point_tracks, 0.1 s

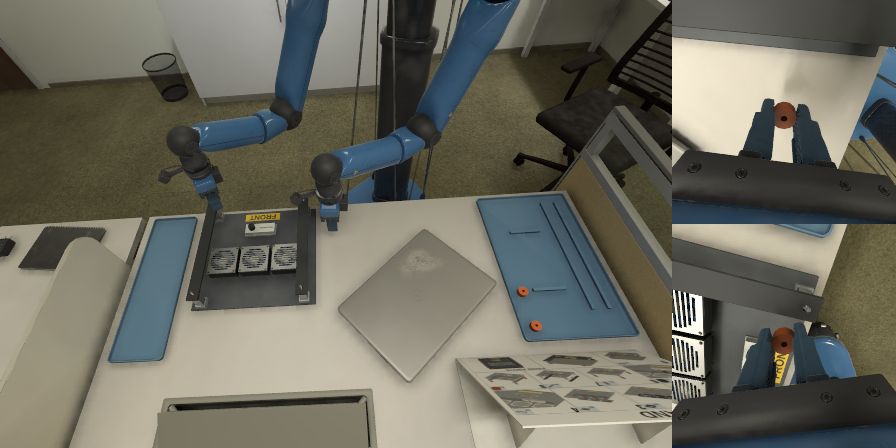R -351 -64 955, 4 59 81, -44 -72 54, 23. L -9 -3 950, 6 56 82, 6 -83 56, 23. Base. Camera 1598, -6 -56 -83
0: (199.4, 171.8, 0.858)
1: (216.6, 206.2, 0.943)
2: (213.1, 196.3, 0.966)
10: (328.9, 196.0, 0.851)
11: (332.5, 216.0, 0.962)
12: (331.6, 228.2, 0.938)
base: (0.000, 0.000, 0.000)

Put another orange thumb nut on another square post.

0: (200.0, 172.3, 0.856)
1: (216.1, 203.9, 0.948)
2: (214.4, 199.2, 0.959)
10: (329.9, 196.6, 0.850)
11: (332.9, 219.6, 0.955)
12: (332.4, 225.3, 0.944)
base: (-0.001, -0.003, -0.008)
